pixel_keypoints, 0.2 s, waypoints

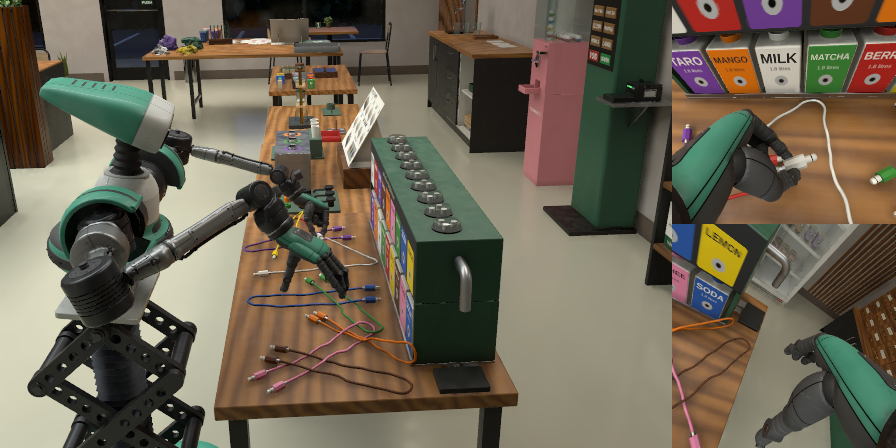R -45 126 1385, 3 93 36, 99 2 -11, 96, tips 15 -12 123, 21 106 124, 4 106 125, -13 107 122, -28 104 102. L -50 31 2140, 12 98 -14, -90 5 -43, 6, tips 18 -29 124, 16 -54 125, 7 -45 62, -10 -43 56, -22 -42 51. Base. Camera 875, -2 -93 -36

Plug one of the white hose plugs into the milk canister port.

R475509500 L483458503489513505494512505t503470488i506529484m500500500r500500500l501500500 B500500500
